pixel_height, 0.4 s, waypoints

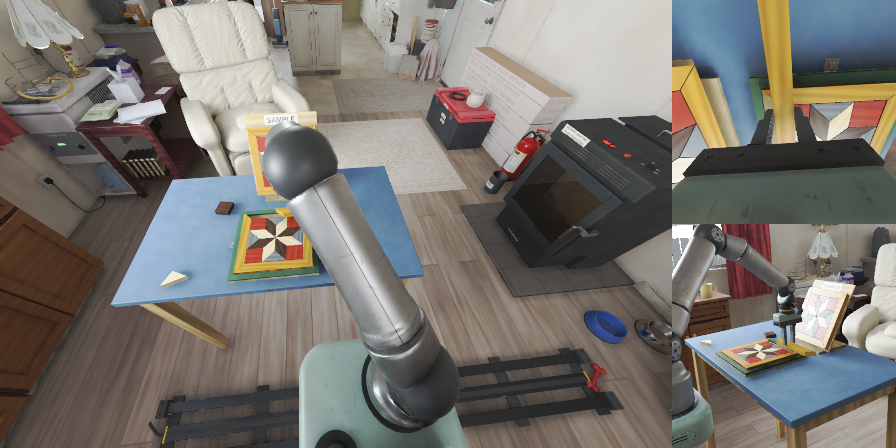R -122 611 561, 0 100 0, 13 0 -99, 29. Base. Camera 689, 0 78 62, 100 0 0

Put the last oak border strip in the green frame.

R274205074500503500492 B500500500
